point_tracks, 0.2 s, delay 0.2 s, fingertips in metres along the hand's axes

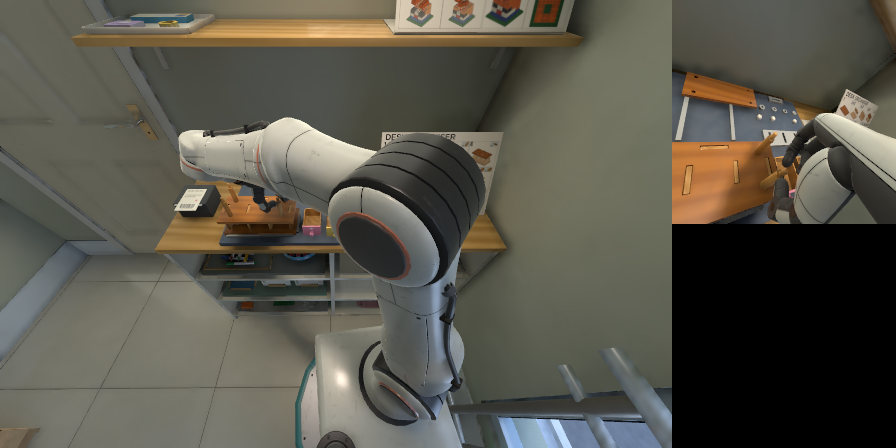R -176 -65 707, 3 62 78, 64 -61 47, 10, tips 25 45 154, 26 89 157, 9 63 100, -14 58 89, -31 56 80. Base. Camera 655, 0 -64 -77
0: (269.5, 172.0, 0.614)
1: (275.6, 205.1, 0.700)
2: (282.7, 199.8, 0.714)
3 thumb: (0.025, 0.045, 0.154)
4 index: (0.026, 0.089, 0.157)
5 middle: (0.009, 0.063, 0.100)
6 ring: (-0.014, 0.058, 0.089)
7 little: (-0.031, 0.056, 0.080)
base: (0.000, 0.000, 0.000)

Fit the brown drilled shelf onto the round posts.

0: (266.8, 158.7, 0.596)
1: (271.6, 195.9, 0.679)
2: (282.5, 187.6, 0.701)
3 thumb: (0.023, 0.032, 0.157)
4 index: (0.023, 0.102, 0.159)
5 middle: (0.009, 0.062, 0.105)
6 ring: (-0.014, 0.058, 0.093)
7 little: (-0.030, 0.055, 0.084)
